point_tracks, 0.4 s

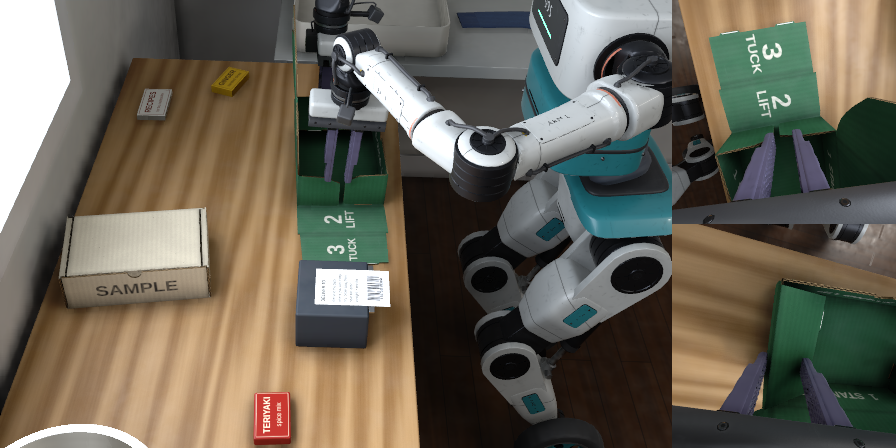R -23 -231 1705, -8 81 58, 6 58 -81, 46. L 4 -90 1534, -11 71 70, -99 -6 -9, 24. Base. Camera 1024, 3 -75 -66
0: (327.7, 50.3, 1.636)
1: (322.5, 98.8, 1.732)
2: (324.1, 114.5, 1.679)
10: (345.5, 119.2, 1.450)
11: (325.0, 171.5, 1.532)
12: (349.7, 173.3, 1.536)
base: (0.000, 0.000, 0.000)

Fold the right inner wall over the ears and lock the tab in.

0: (326.4, 70.6, 1.662)
1: (321.5, 116.5, 1.755)
2: (322.3, 127.2, 1.727)
10: (344.5, 126.4, 1.460)
11: (325.9, 178.7, 1.542)
12: (351.2, 179.9, 1.545)
